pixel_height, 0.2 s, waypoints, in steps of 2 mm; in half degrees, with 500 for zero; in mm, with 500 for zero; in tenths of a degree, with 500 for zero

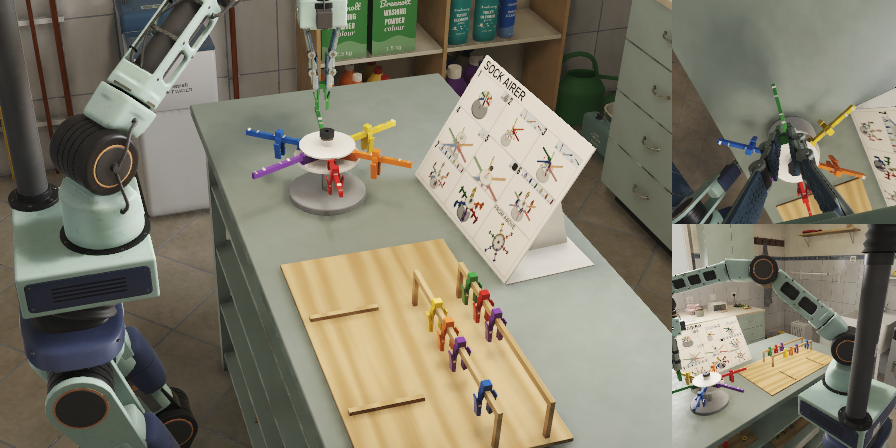R -26 905 1904, 0 100 -1, 99 0 14, 14. Base. Camera 1980, 0 55 83, 100 0 0

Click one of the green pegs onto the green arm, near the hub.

R320084528501501499486 B500500500
